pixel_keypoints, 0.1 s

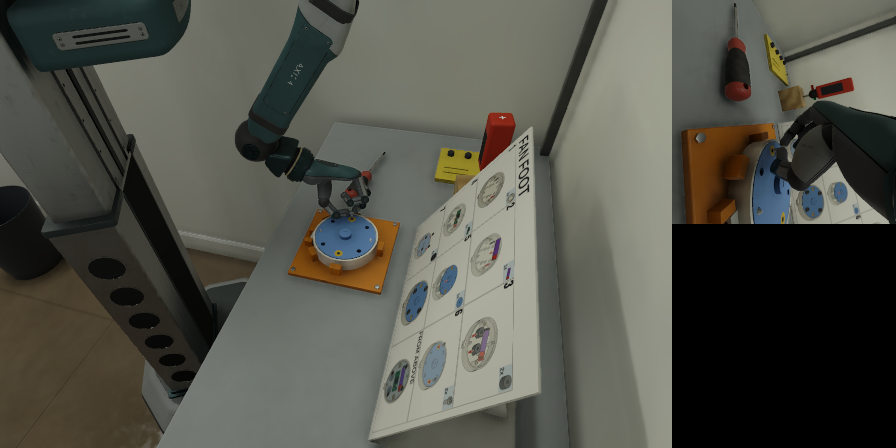R 36 -16 826, 36 88 31, 92 -40 6, 0, tips 18 35 106, 19 55 108, 7 43 70. Base. Camera 632, -5 -70 -71

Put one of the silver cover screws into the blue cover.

R495404500513491501522485501t500501500i500498499m500500500 B500500500
